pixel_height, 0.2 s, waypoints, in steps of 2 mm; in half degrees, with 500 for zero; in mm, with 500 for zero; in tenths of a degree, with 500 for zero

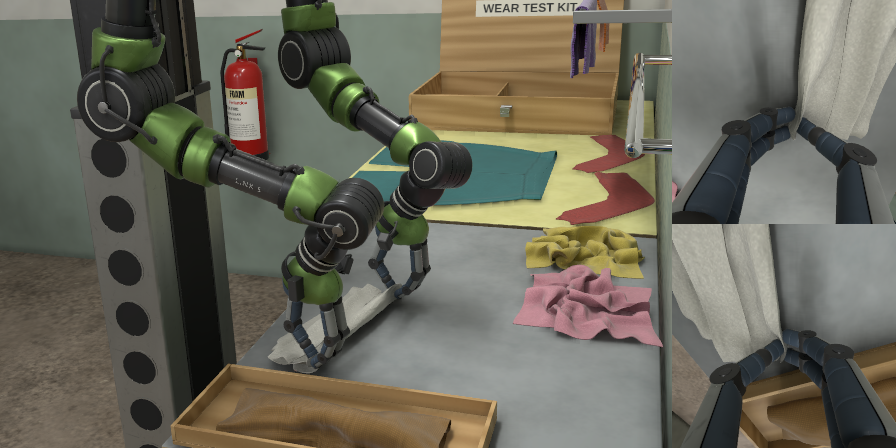R -55 574 1056, 1 100 0, 83 -1 -56, 0, tips 0 -8 145, 12 6 147, -12 5 146. L 85 576 1271, 1 100 1, -86 0 51, 0, tips 0 19 143, 12 3 144, -12 2 144. Base. Camera 1405, -2 34 94, 100 5 0

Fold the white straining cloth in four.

R313340426497497493500t500523488i500481490m500483492 L397276425497498493500t500484493i500511494m500512494 B500500500
